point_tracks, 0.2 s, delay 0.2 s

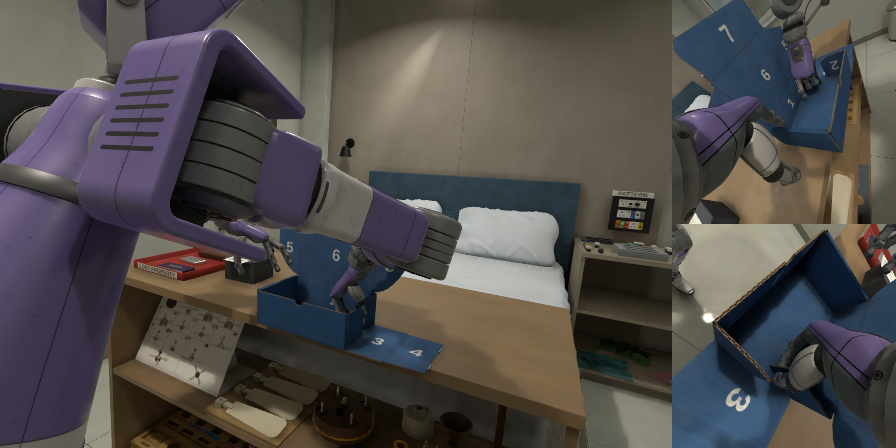R 53 230 910, 36 92 15, -84 25 48, 0, tips 18 39 124, 21 53 121, 5 48 116, -11 108 121. L -206 114 977, 4 97 22, -98 8 -18, 93, tips 15 -11 124, 21 -102 126, 4 -135 116, -12 -68 122. Base. Camera 1192, 6 -99 -15
0: (339.1, 273.8, 0.892)
1: (360.9, 318.3, 0.905)
2: (353.7, 319.4, 0.914)
3: (0.018, 0.039, 0.124)
4: (0.021, 0.053, 0.121)
5: (0.005, 0.048, 0.116)
6: (-0.011, 0.108, 0.121)
10: (250.5, 222.0, 0.950)
11: (232.3, 269.8, 0.967)
12: (277.0, 265.2, 0.986)
13: (0.015, -0.011, 0.124)
14: (0.021, -0.102, 0.126)
15: (0.004, -0.135, 0.116)
16: (-0.012, -0.068, 0.122)
base: (0.000, 0.000, 0.000)

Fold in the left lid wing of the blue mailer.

0: (338.4, 279.9, 0.898)
1: (361.7, 324.2, 0.905)
2: (354.6, 325.6, 0.915)
3: (0.010, 0.065, 0.111)
4: (0.021, 0.042, 0.116)
5: (0.005, 0.045, 0.115)
6: (-0.018, 0.114, 0.120)
10: (235.7, 218.5, 0.965)
11: (221.7, 269.0, 0.965)
12: (262.9, 256.2, 1.030)
14: (0.021, -0.106, 0.123)
15: (0.004, -0.149, 0.106)
